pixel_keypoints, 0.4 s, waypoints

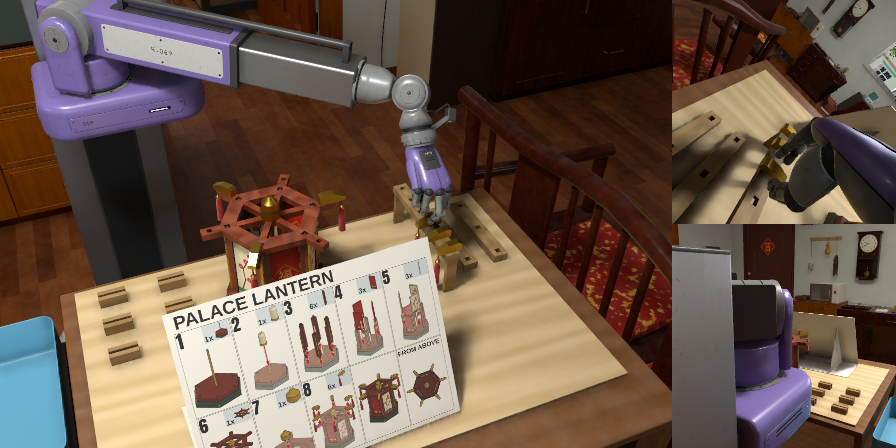R 183 -25 1385, -7 75 66, 38 63 -68, 27, tips 15 27 122, 24 68 123, 7 68 123, -9 31 78, -18 32 70. Base. Camera 1803, -1 -77 -64

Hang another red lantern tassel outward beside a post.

R601414506586476507598500505t500500500i500501500m500500500r500500500l500501501 B500500500
